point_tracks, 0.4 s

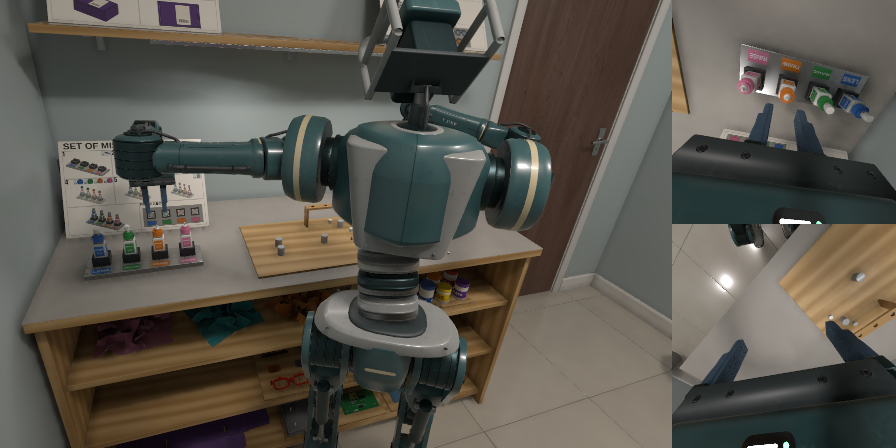R 197 -139 1228, -8 89 44, -98 -14 11, 110. L -495 -44 1125, -8 89 44, -93 10 -36, 31. Base. Camera 663, 8 -89 -44
0: (406.5, 137.6, 1.175)
1: (422.1, 179.7, 1.221)
2: (378.9, 174.1, 1.236)
10: (150.0, 165.3, 1.072)
11: (145.3, 207.7, 1.116)
12: (165.3, 206.1, 1.134)
base: (0.000, 0.000, 0.000)

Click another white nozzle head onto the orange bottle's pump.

0: (406.5, 137.6, 1.175)
1: (422.1, 179.6, 1.221)
2: (378.9, 174.1, 1.236)
10: (199.1, 169.9, 1.130)
11: (193.0, 210.1, 1.174)
12: (211.3, 208.5, 1.192)
